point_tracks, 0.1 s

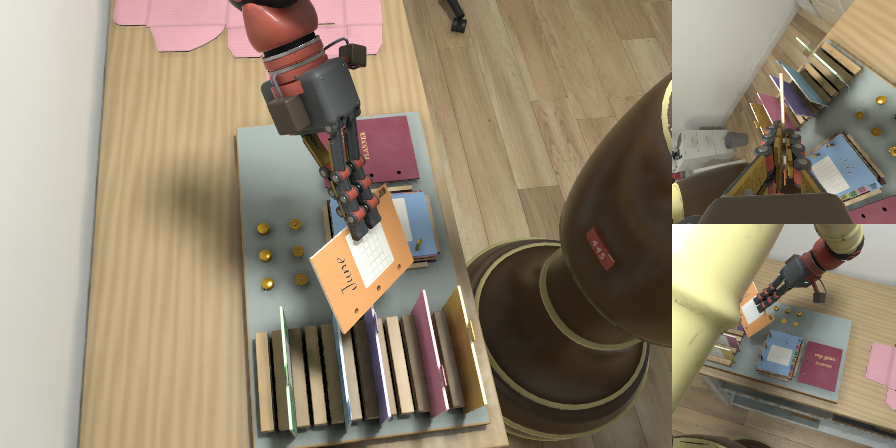R 25 -7 632, 35 85 39, -70 -4 71, 3. Base. Camera 1555, 1 -42 -91
0: (319.3, 121.6, 0.584)
1: (364.0, 216.9, 0.623)
2: (349.6, 216.3, 0.640)
base: (0.000, 0.000, 0.000)

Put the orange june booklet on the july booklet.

0: (328.5, 109.6, 0.617)
1: (369.6, 204.6, 0.642)
2: (358.9, 204.8, 0.658)
